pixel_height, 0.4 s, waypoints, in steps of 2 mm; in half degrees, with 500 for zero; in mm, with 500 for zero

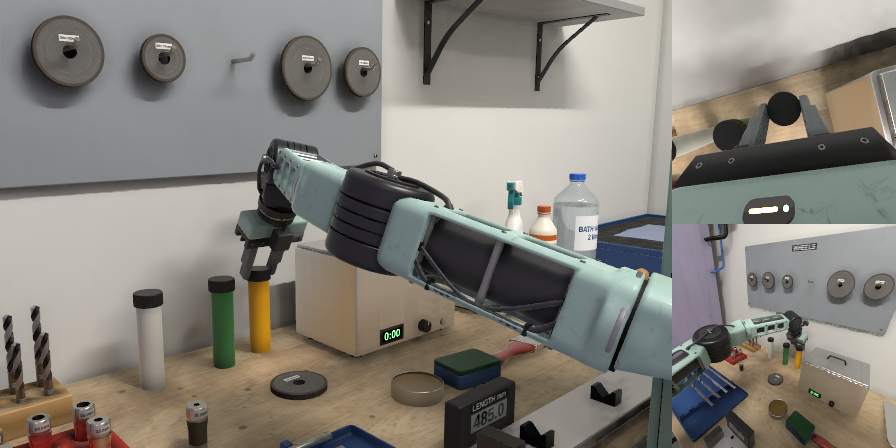R -140 257 1074, -31 86 40, 79 0 61, 43. Camera 1311, 0 16 99, 100 0 0

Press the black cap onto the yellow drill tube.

R258268526500500500514
